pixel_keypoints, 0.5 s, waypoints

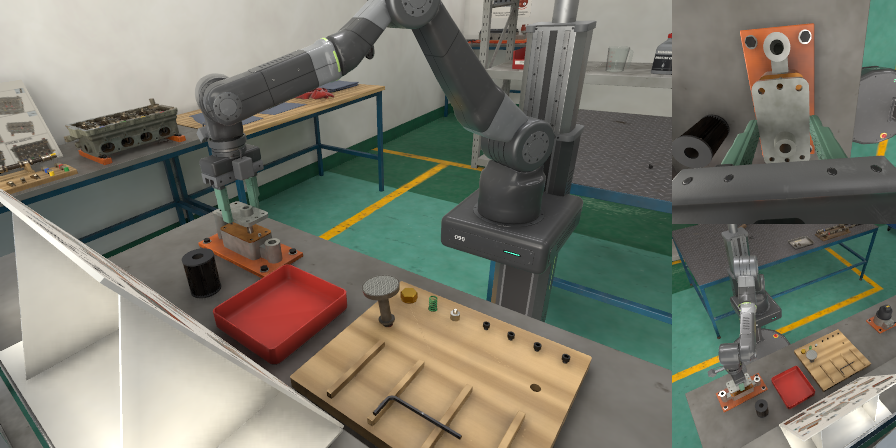R -191 -29 876, 8 88 46, 66 -40 64, 57. Base. Camera 465, -7 -88 -46

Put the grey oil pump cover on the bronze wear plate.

R395401506392494509420475503 B500500500
